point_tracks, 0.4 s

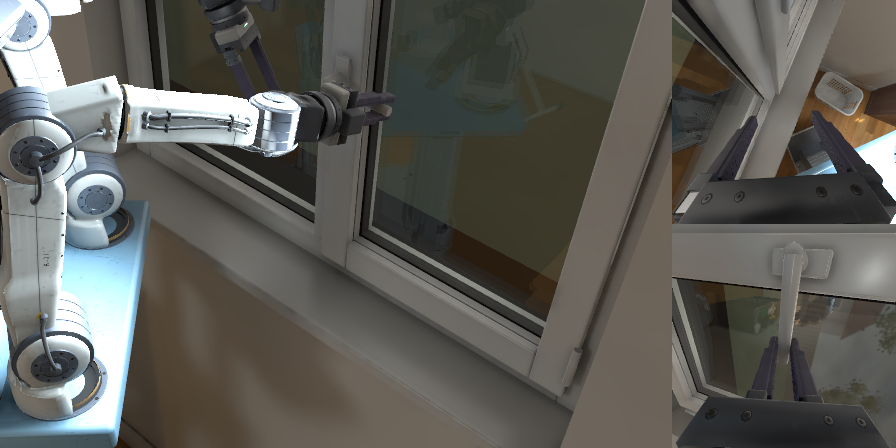R 73 -179 1221, 64 -19 74, 23 -87 -43, 17. L -119 -213 1358, 36 82 45, -22 55 -81, 80. Camera 2186, 5 -78 -63
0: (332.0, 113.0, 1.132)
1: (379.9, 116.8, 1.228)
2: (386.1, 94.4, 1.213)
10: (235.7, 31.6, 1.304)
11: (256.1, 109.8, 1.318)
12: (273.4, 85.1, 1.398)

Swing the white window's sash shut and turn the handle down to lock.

0: (335.5, 121.5, 1.146)
1: (380.8, 117.9, 1.242)
2: (385.6, 106.6, 1.232)
10: (236.4, 31.4, 1.306)
11: (256.7, 109.6, 1.319)
12: (273.9, 84.9, 1.400)
